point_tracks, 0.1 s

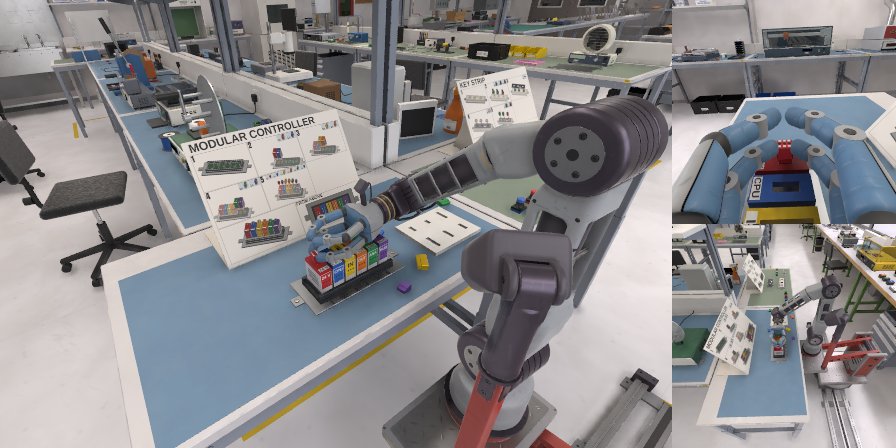R -36 42 670, -81 44 -38, -56 -42 71, 3, tips 18 -10 146, 18 9 146, -18 13 148, -18 -13 147. Base. Camera 520, -4 -83 -55
0: (364.2, 217.7, 0.716)
1: (319.7, 246.9, 0.662)
2: (313.6, 241.5, 0.678)
3: (0.018, -0.010, 0.146)
4: (0.018, 0.009, 0.146)
5: (-0.018, 0.013, 0.148)
6: (-0.018, -0.013, 0.147)
base: (0.000, 0.000, 0.000)

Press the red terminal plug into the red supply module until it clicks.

0: (363.9, 220.2, 0.718)
1: (319.5, 249.6, 0.664)
2: (313.4, 244.1, 0.681)
4: (0.018, 0.008, 0.146)
5: (-0.018, -0.023, 0.127)
6: (-0.018, 0.021, 0.128)
